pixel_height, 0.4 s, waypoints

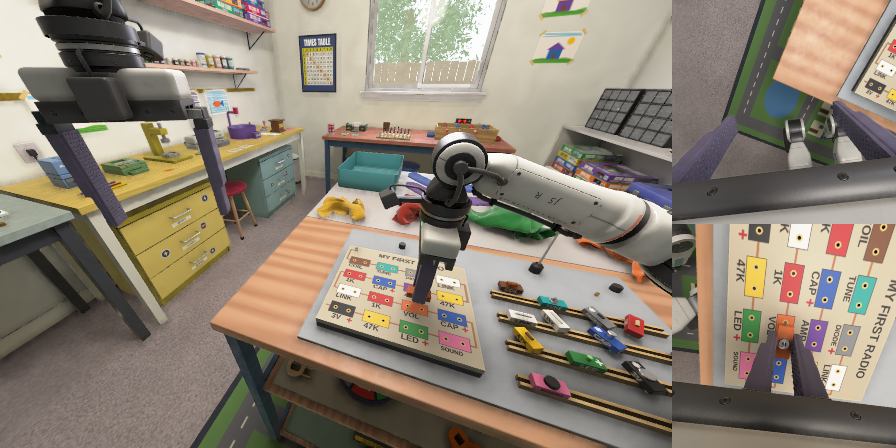R 164 344 303, 0 100 0, 32 0 95, 19. L -236 152 284, 0 100 0, 97 0 22, 128. Base. Camera 429, 0 53 85, 100 0 0

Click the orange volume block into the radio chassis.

R417297067500501500481
